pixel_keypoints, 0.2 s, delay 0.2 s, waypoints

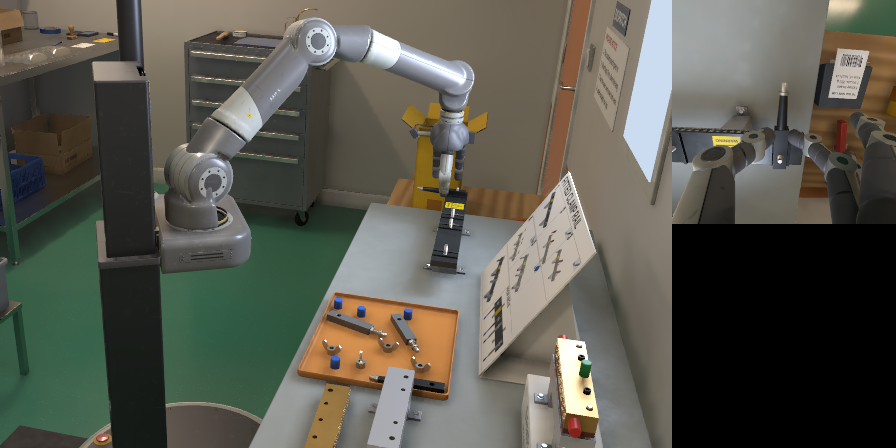R 287 -103 1937, -3 91 42, 20 -40 89, 16, tips 0 -24 175, 30 94 176, 0 15 178, -30 95 176. Base. Camera 730, 5 -92 -38

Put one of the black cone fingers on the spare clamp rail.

R611376500606445498607437502t500495500i500502499m500505499r500502499 B501500500
